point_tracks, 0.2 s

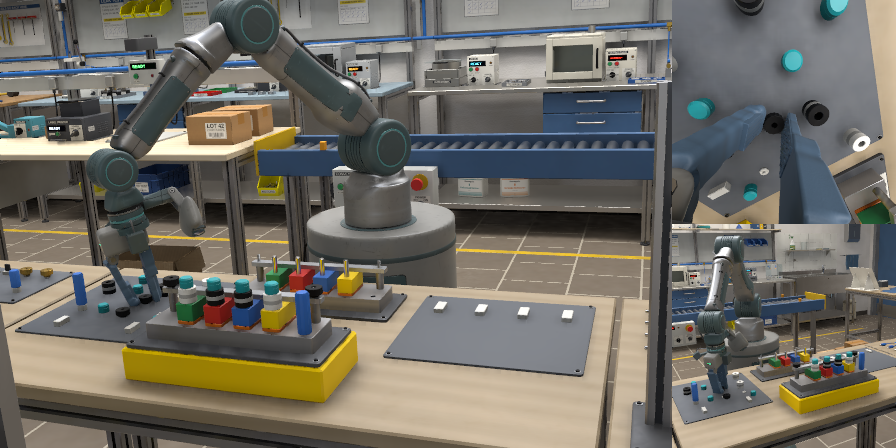R -347 133 1501, 21 93 31, 88 -32 34, 24. Base. Camera 496, -6 -97 -25
0: (132.1, 235.2, 1.463)
1: (139.3, 298.1, 1.494)
2: (161.9, 289.9, 1.509)
base: (0.000, 0.000, 0.000)

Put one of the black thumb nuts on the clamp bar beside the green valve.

0: (131.9, 234.4, 1.463)
1: (141.1, 296.5, 1.495)
2: (159.5, 289.9, 1.507)
